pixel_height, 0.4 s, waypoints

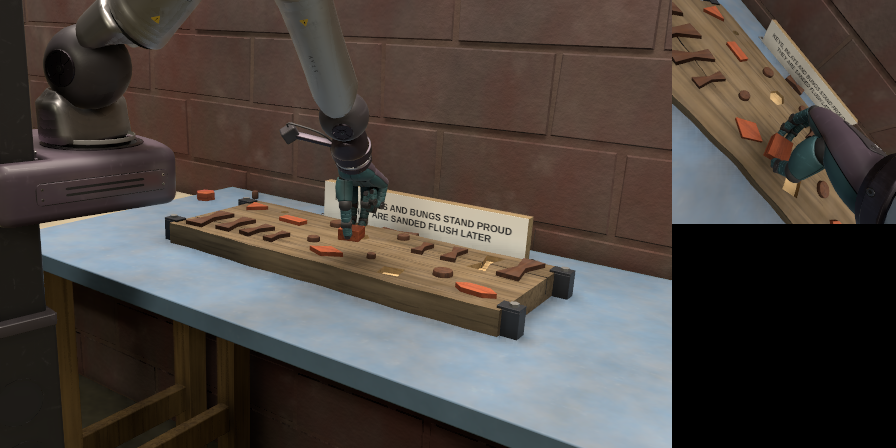R 39 341 1218, 0 100 0, 33 0 94, 32, tips 15 22 124, 23 69 125, 6 69 125, -11 43 56, -22 42 51. Base. Camera 444, 1 27 96, 100 -3 0

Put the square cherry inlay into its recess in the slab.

R393236103500510500485t503530489i498484496m500485495r501500500l500500500 B499500500
